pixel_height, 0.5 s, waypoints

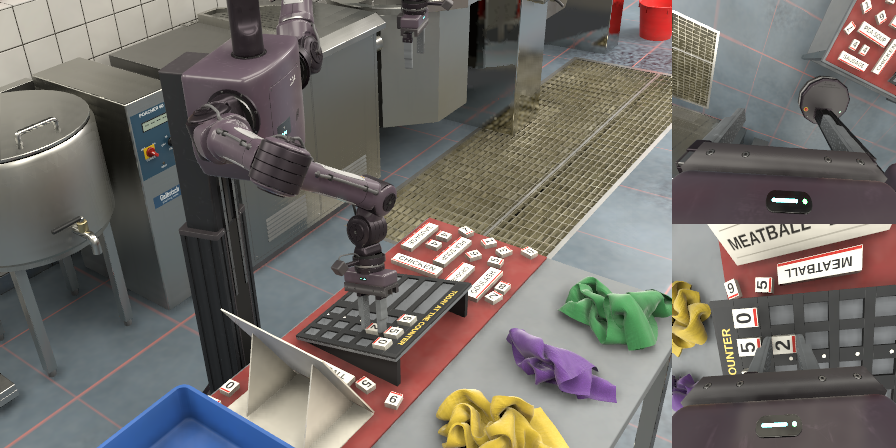R 19 1061 1287, 2 93 -37, -76 26 60, 33. L 171 742 2022, 0 100 0, -35 0 -94, 110. Base. Camera 1145, -3 53 85, 100 6 0

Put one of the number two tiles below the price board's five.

R373324084500500500515 L414055403500500500500 B500500500
